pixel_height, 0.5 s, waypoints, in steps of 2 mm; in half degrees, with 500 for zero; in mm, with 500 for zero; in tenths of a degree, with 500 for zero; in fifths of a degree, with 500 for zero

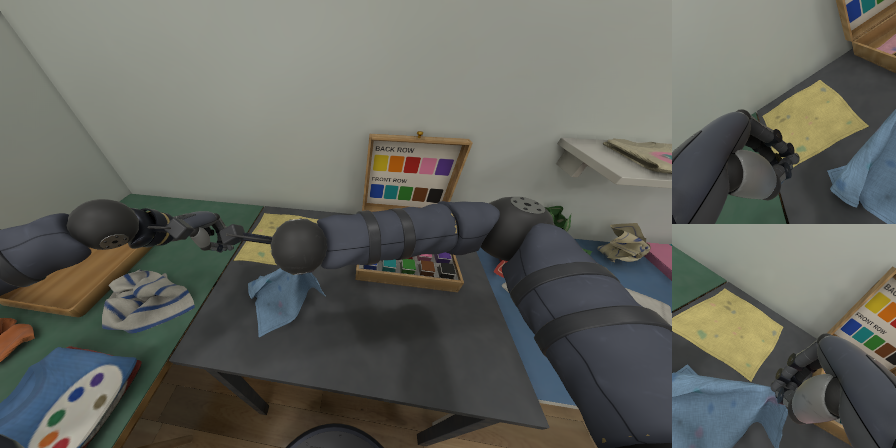R -80 398 330, -14 98 12, 10 -11 99, 0, tips 14 48 121, 22 52 124, 4 55 125, -10 43 56, -22 42 51. L -266 398 357, 18 98 7, -20 11 -97, 0, tips 17 -51 119, 25 -56 126, 5 -45 121, -10 -42 58, -22 -41 53. Base. Head 5 42. Camera 1371, 0 67 74, 100 0 0

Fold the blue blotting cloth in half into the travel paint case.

R307246495501500500500t505522488i498486494m501485491r499500501l500500500 L229238496501499500500t497508503i500501500m500491505r500500502l500500502 B500500500 E500500
